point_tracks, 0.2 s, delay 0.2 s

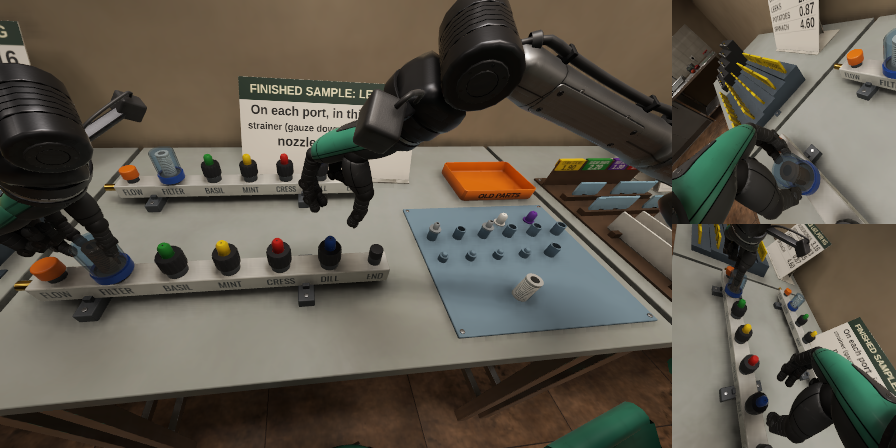R -1 -20 354, -4 72 69, -81 -43 40, 42, tips 15 18 124, 24 75 125, 7 75 125, -10 40 66, -21 39 59. L -341 32 363, -3 72 70, 98 15 -10, 40, tips 16 -20 124, 24 -76 125, 6 -74 125, -10 -43 56, -22 -42 51. Base. Head -19 36. Camera 408, 5 -72 -69
0: (339.3, 120.7, 0.271)
1: (353.4, 218.1, 0.342)
2: (316.6, 199.3, 0.367)
3: (0.015, 0.018, 0.124)
4: (0.024, 0.075, 0.125)
5: (0.007, 0.075, 0.125)
6: (-0.010, 0.040, 0.066)
7: (-0.021, 0.039, 0.059)
10: (20.6, 172.7, 0.280)
11: (109.2, 249.3, 0.360)
12: (71.3, 242.6, 0.366)
13: (0.016, -0.020, 0.124)
14: (0.024, -0.076, 0.125)
15: (0.006, -0.074, 0.125)
16: (-0.010, -0.043, 0.056)
17: (-0.022, -0.042, 0.051)
base: (0.000, 0.000, 0.000)
head: (-0.330, 0.620)

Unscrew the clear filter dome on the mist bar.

0: (339.3, 120.7, 0.272)
1: (353.5, 218.2, 0.342)
2: (316.5, 199.3, 0.367)
4: (0.024, 0.075, 0.126)
5: (0.007, 0.076, 0.125)
6: (-0.010, 0.041, 0.066)
10: (22.8, 171.8, 0.280)
11: (110.0, 239.7, 0.372)
12: (70.7, 250.5, 0.355)
13: (0.023, -0.064, 0.106)
14: (0.021, -0.050, 0.118)
15: (0.006, -0.053, 0.117)
17: (-0.022, -0.042, 0.050)
